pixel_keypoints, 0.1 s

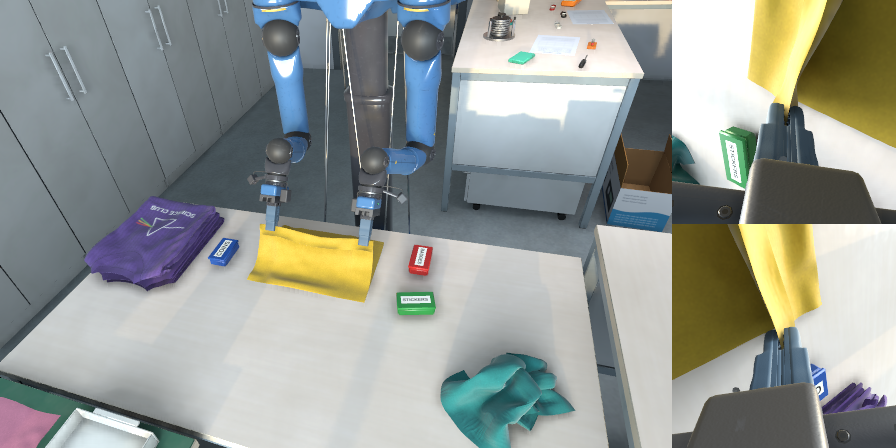R -191 7 1303, -12 99 10, -31 6 -95, 2. L 78 48 1220, -12 99 10, 30 -6 95, 2. Base. Camera 1713, -8 -77 -63

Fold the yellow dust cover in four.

R443443519440503513437503520 L535461521529523514528525520 B500500500
